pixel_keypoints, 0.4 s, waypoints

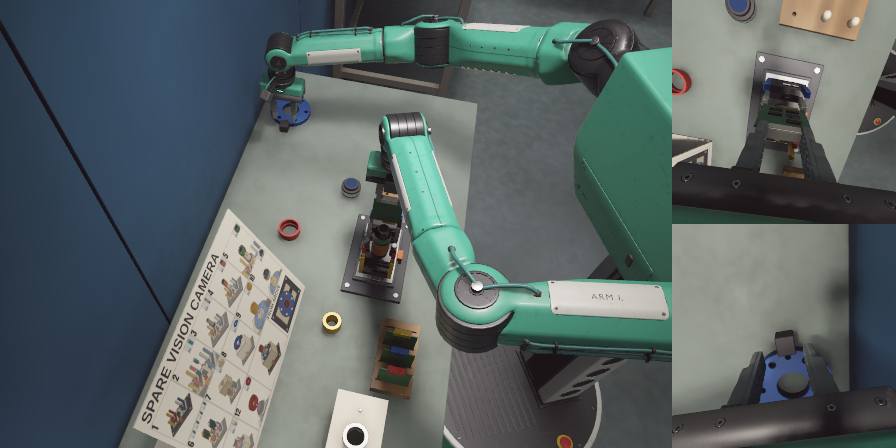R -142 -301 1464, -4 56 83, -98 -19 8, 42. L 116 -56 1142, -3 52 85, 98 19 -8, 35. Base. Camera 1115, 3 -55 -83

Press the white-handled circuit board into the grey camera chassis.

R446285500459339500437333500 L558421520561473518541467518 B500500500
